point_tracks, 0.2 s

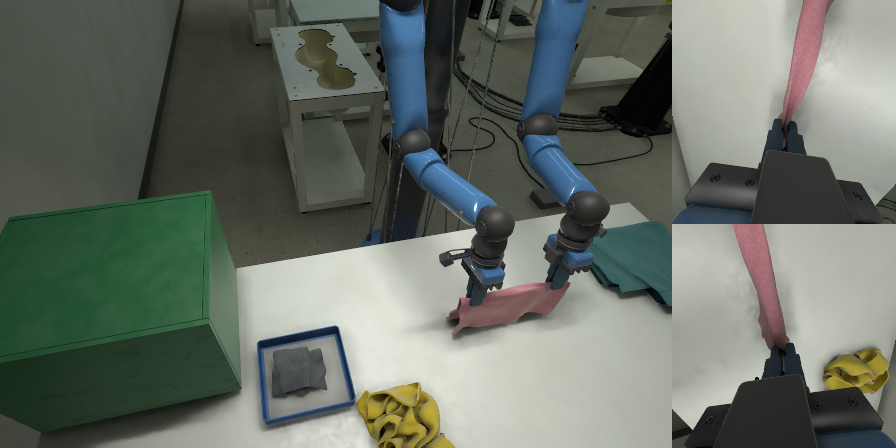R 334 180 888, 3 81 59, 21 57 -80, 8. L 549 146 922, 4 81 59, -21 -57 79, 8. Base. Camera 1731, 1 -68 -73
0: (483.3, 260.3, 0.818)
1: (470.3, 293.3, 0.899)
2: (476.2, 301.7, 0.877)
10: (570.0, 244.3, 0.851)
11: (549.9, 277.3, 0.933)
12: (557.7, 285.2, 0.911)
base: (0.000, 0.000, 0.000)

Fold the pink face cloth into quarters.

0: (482.5, 260.0, 0.821)
1: (470.0, 293.6, 0.901)
2: (475.5, 301.3, 0.880)
10: (569.0, 244.0, 0.854)
11: (549.3, 277.4, 0.935)
12: (556.9, 285.0, 0.913)
